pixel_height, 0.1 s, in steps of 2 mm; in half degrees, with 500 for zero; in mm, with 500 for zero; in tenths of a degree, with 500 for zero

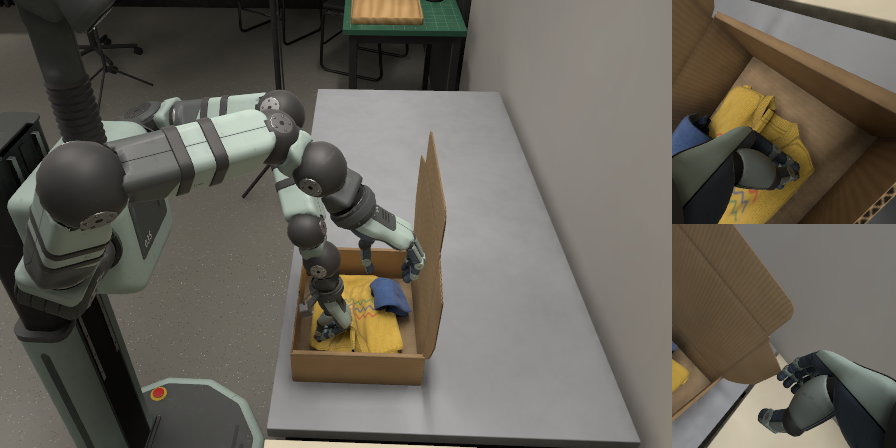R 75 574 614, 0 100 0, 100 0 -4, 40, tips 12 13 104, 18 65 105, 3 66 105, -10 66 102. L -34 905 763, -51 86 3, -86 -51 3, 0, tips 11 -36 105, 18 -40 105, 4 -38 104, -11 -38 102. Base. Camera 1702, 0 63 78, 100 0 0

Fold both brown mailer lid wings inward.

R388266564500500500501t500500500i500500500m500500500r500500500 L320330406500500500500t502491497i499503499m500499500r500500500 B500500500
